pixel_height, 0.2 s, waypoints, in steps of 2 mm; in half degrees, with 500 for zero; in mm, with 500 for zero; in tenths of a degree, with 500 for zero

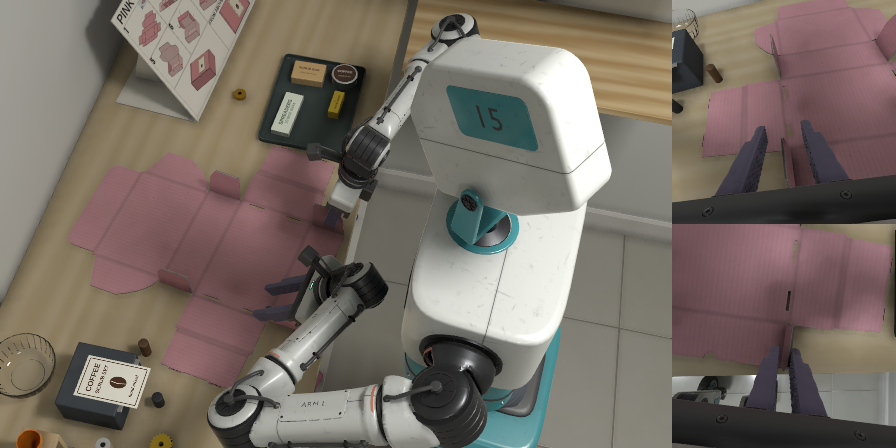R 29 1516 967, -21 97 8, 36 0 93, 15. L -93 1499 766, -65 72 24, 35 0 94, 45. Base. Camera 2399, 2 85 53, 100 -2 0

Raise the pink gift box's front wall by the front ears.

R332216438500500500499 L262302446500501500495 B500500500
